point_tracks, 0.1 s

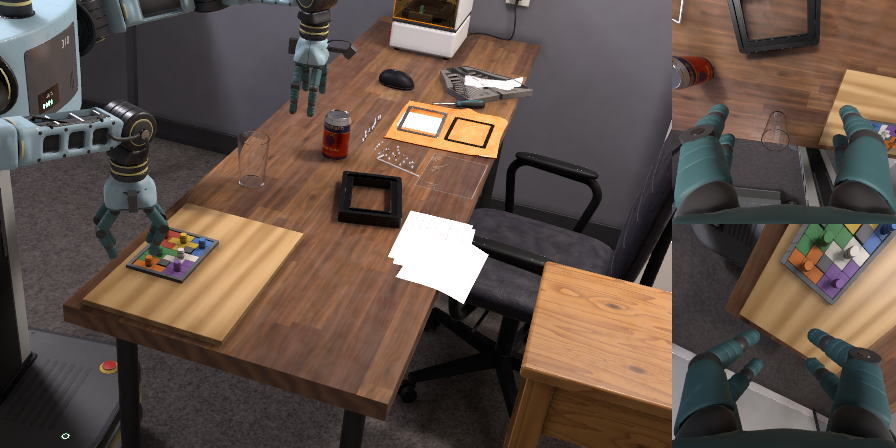R -348 34 1412, -10 86 51, 95 -7 30, 49, tips 18 -33 131, 19 32 131, -19 33 131, -19 -33 131. L -59 -268 1752, -10 85 51, -17 49 -85, 112, tips 19 66 131, 19 -66 131, -19 -66 131, -19 66 131. Base. Camera 1659, 9 -86 -51
0: (128.8, 180.8, 1.351)
1: (110.1, 244.4, 1.402)
2: (151.5, 241.1, 1.422)
3: (0.018, -0.033, 0.131)
4: (0.019, 0.032, 0.131)
5: (-0.019, 0.033, 0.131)
6: (-0.019, -0.033, 0.131)
10: (312.0, 41.8, 1.690)
11: (300.9, 108.1, 1.695)
12: (313.3, 85.7, 1.808)
13: (0.019, 0.066, 0.131)
14: (0.019, -0.066, 0.131)
15: (-0.019, -0.066, 0.131)
16: (-0.019, 0.066, 0.131)
base: (0.000, 0.000, 0.000)

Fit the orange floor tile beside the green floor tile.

done
